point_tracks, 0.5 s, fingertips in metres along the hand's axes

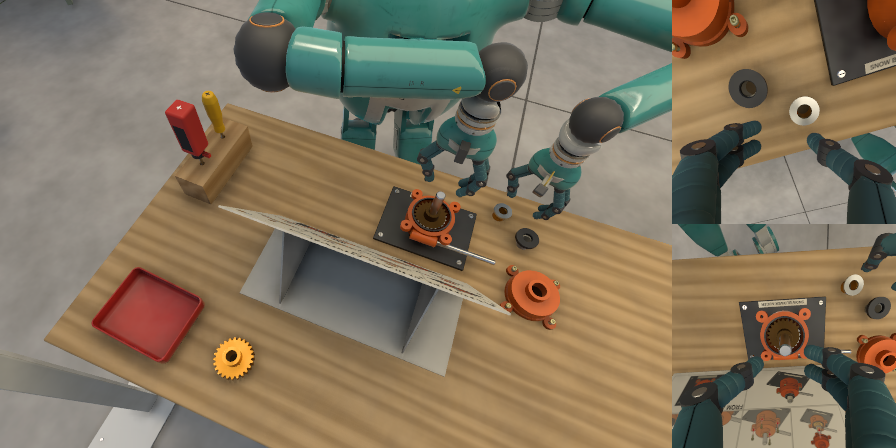R 204 -80 693, -2 50 87, 93 34 -17, 44, tips 0 -31 146, 12 30 146, -12 30 146. L 410 -49 804, -2 50 87, -74 -60 32, 49, tips 0 34 145, 12 -32 147, -12 -33 146. Base. Camera 727, 3 -50 -87
0: (467.1, 133.6, 0.589)
1: (429.1, 174.1, 0.698)
2: (462.8, 185.0, 0.687)
3 thumb: (0.000, -0.031, 0.146)
4 index: (0.012, 0.030, 0.146)
5 middle: (-0.012, 0.030, 0.146)
10: (556.2, 164.7, 0.700)
11: (511.9, 191.0, 0.815)
12: (541.0, 209.6, 0.793)
13 thumb: (0.000, 0.034, 0.145)
14 index: (0.012, -0.032, 0.147)
15 middle: (-0.012, -0.033, 0.146)
base: (0.000, 0.000, 0.000)

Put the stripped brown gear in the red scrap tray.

0: (454.5, 158.9, 0.641)
1: (420.9, 192.6, 0.751)
2: (452.3, 203.4, 0.739)
4 index: (0.012, 0.030, 0.147)
10: (556.3, 164.7, 0.700)
11: (511.8, 190.9, 0.815)
12: (541.1, 209.7, 0.793)
